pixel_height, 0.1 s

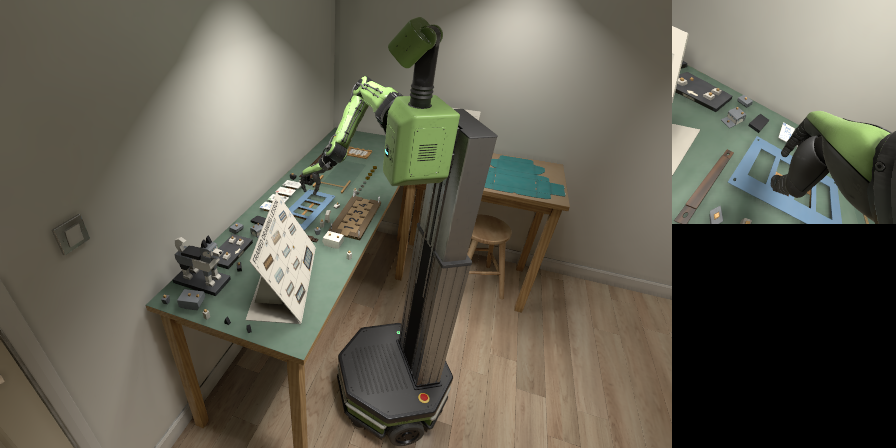R -97 888 1539, -6 100 -7, -90 -2 44, 18, tips 15 23 124, 15 70 126, 7 43 74, -10 40 66. Base. Camera 1072, 1 57 82, 100 -2 0

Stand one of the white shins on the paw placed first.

R315189189513492493499t500500500i500500499m500500499r500500500 B500500500
